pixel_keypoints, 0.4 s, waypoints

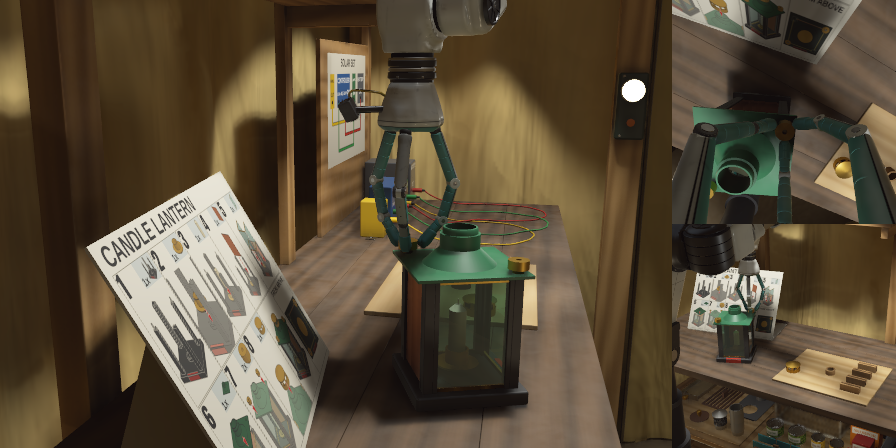R 95 21 909, 0 98 22, 29 -21 93, 24, tips 0 -17 198, 16 10 199, -16 10 199. Camera 402, 0 -98 -22

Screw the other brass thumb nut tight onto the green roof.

R574383500582525499562514500t500498500i501501500m499500500
